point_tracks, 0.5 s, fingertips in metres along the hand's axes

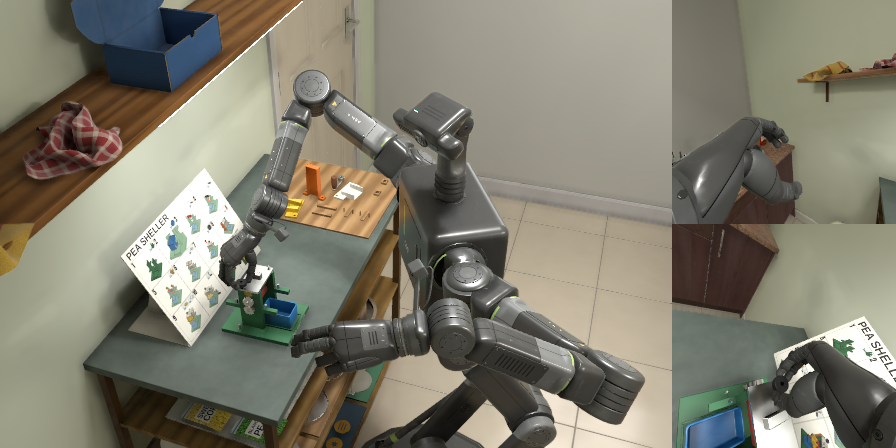R -237 144 1867, 3 80 60, -87 32 -38, 19, tips 15 30 124, 23 64 125, 6 65 125, -10 43 56, -22 42 51. L -31 199 1203, -65 34 69, 75 10 66, 61, tips 15 -8 124, 24 -85 125, 6 -85 125, -10 -40 66, -21 -39 59. Base. Camera 1382, -3 -80 -59
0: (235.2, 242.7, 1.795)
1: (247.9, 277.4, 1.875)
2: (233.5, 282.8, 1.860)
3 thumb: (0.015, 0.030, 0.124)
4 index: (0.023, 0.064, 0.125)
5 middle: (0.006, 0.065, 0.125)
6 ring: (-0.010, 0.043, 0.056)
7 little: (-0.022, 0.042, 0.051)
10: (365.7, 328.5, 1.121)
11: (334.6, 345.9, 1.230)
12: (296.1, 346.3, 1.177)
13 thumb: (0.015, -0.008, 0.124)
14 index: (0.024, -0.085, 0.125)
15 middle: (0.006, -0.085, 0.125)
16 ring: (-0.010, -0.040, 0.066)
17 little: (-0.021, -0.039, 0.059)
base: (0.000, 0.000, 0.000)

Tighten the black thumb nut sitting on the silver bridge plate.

0: (234.8, 242.7, 1.795)
1: (248.2, 280.2, 1.866)
2: (232.0, 280.1, 1.868)
3 thumb: (0.014, 0.029, 0.124)
4 index: (0.023, 0.065, 0.125)
5 middle: (0.006, 0.067, 0.125)
6 ring: (-0.010, 0.042, 0.057)
10: (365.7, 329.6, 1.120)
11: (334.6, 346.8, 1.229)
12: (296.0, 347.3, 1.176)
17 little: (-0.021, -0.039, 0.060)
